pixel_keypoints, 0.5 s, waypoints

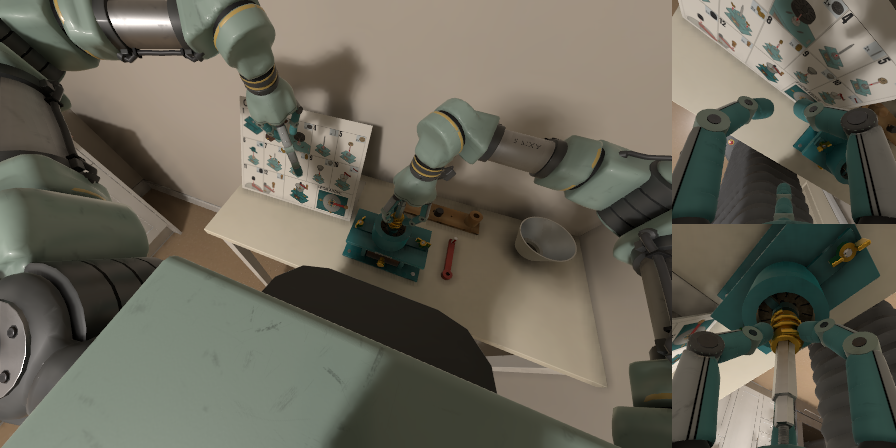R 155 -21 561, -11 55 83, -9 82 -56, 27, tips 0 -20 146, 19 12 146, -19 11 146. L -116 -208 528, 6 23 97, 65 -74 14, 78, tips 0 19 146, 17 -10 147, -90 -52 134. Base. Camera 638, 0 -53 -85

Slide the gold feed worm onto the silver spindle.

R579437504560479497560494511t500519491i473486483m525485485 L432306500465344501435390499t500500500i500500500m500500500 B500500500
